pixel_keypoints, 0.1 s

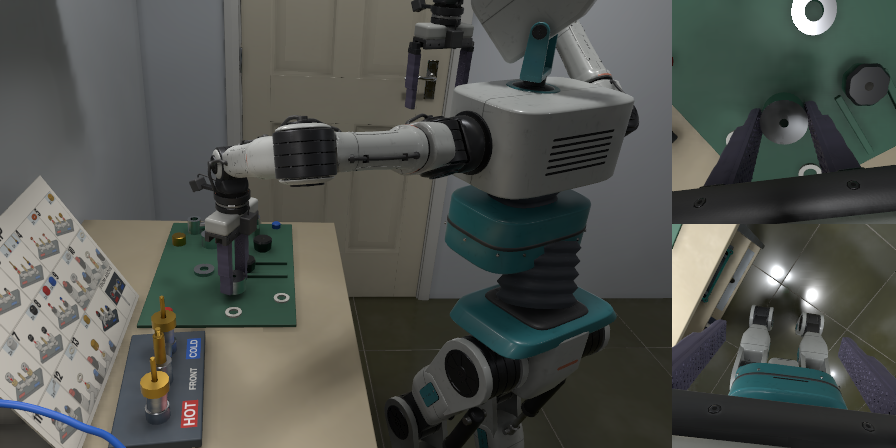R 224 -279 1313, -6 89 45, 86 -18 48, 128. L -209 117 1190, -6 89 45, 35 -40 85, 48. Base. Camera 685, 6 -89 -45

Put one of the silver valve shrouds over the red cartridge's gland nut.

R604233500 L393494468402564468385586471
